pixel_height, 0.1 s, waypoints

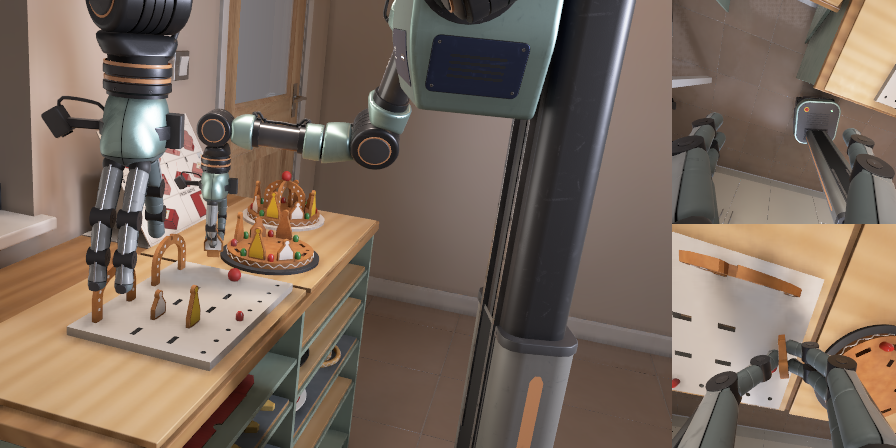R -212 466 1355, 2 100 1, -2 -1 100, 3, tips 0 -11 145, 12 9 147, -12 10 146. L -172 230 622, 0 100 0, 1 0 100, 126, tips 0 75 145, 12 -74 147, -12 -74 147. Base. Camera 573, 3 29 96, 100 -10 0

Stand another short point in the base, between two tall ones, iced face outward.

R221233105501537500497t500512495i500491496m500492496 L135246343500500500500 B500500500
